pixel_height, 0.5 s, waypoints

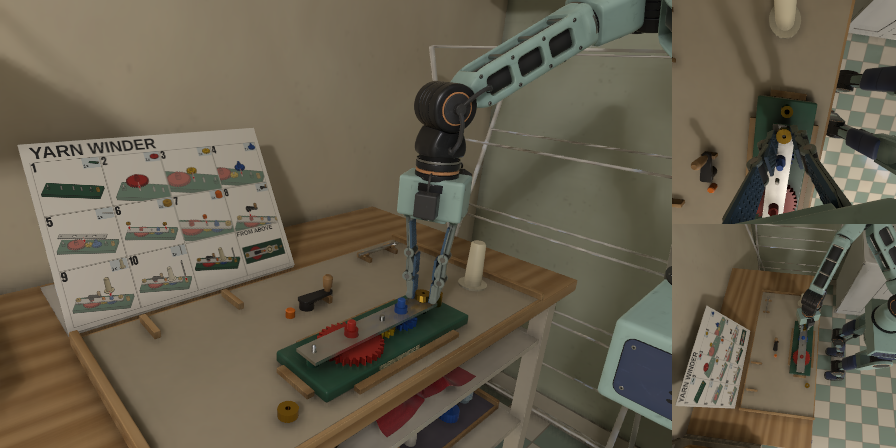R 156 340 670, 1 100 0, 90 0 -44, 24. Base. Camera 416, 2 34 94, 100 -4 0

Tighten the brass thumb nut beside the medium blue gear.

R423285076501548500496
